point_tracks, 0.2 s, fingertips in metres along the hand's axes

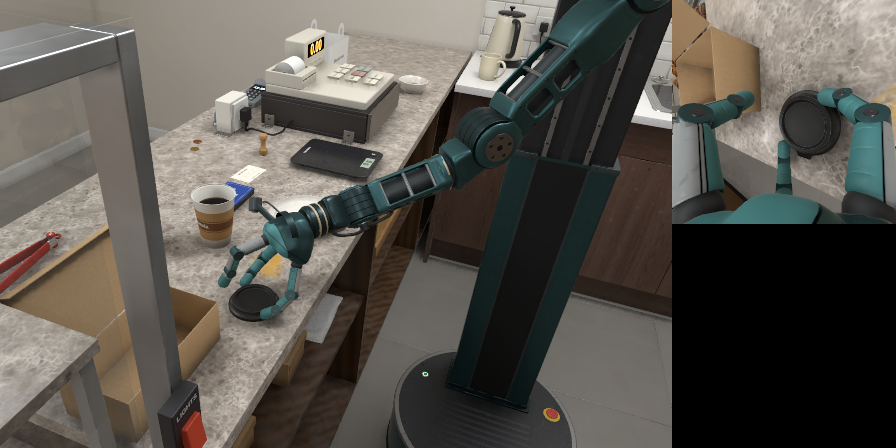R -155 113 902, -65 76 6, 57 43 70, 85, tips 0 -48 152, 46 26 153, -46 26 153. Camera 629, 7 -84 -54
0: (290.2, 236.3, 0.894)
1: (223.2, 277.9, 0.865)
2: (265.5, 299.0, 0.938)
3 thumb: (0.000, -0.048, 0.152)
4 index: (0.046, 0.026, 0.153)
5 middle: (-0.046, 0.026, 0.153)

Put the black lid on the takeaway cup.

0: (289.9, 236.1, 0.893)
1: (226.1, 279.4, 0.869)
2: (262.4, 297.5, 0.932)
4 index: (0.041, 0.023, 0.152)
5 middle: (-0.040, 0.023, 0.153)
